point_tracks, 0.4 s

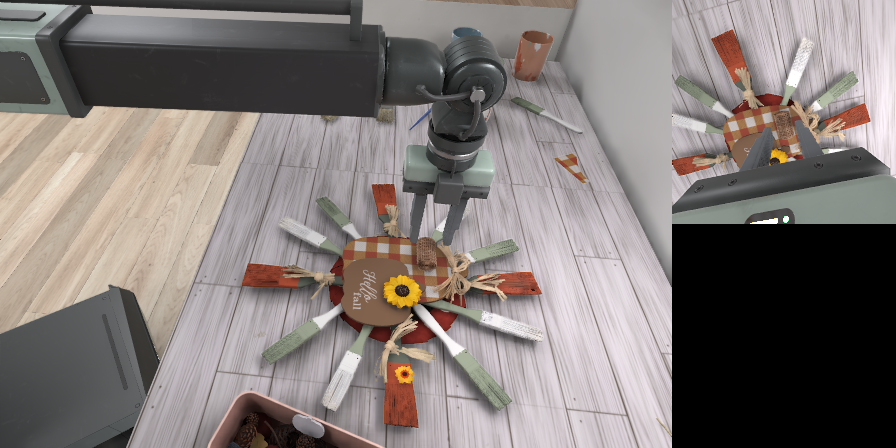R 143 14 696, -2 70 71, 99 9 -5, 38. Camera 1350, 2 -70 -72
0: (445.7, 170.0, 0.610)
1: (410.7, 230.6, 0.697)
2: (449.7, 234.1, 0.694)

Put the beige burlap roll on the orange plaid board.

0: (451.9, 144.5, 0.581)
1: (414.5, 211.1, 0.668)
2: (455.3, 214.7, 0.665)
